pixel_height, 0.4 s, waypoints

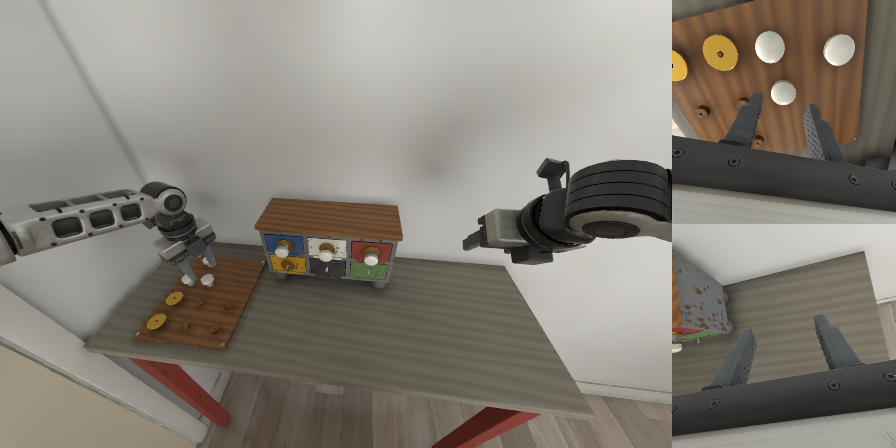R 282 291 306, 7 82 56, 99 0 -11, 62. L -345 453 392, 0 100 0, 52 0 85, 44. Base. Camera 527, 0 62 79, 100 0 0

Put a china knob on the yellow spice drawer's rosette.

R488245236 L206277033500500501500
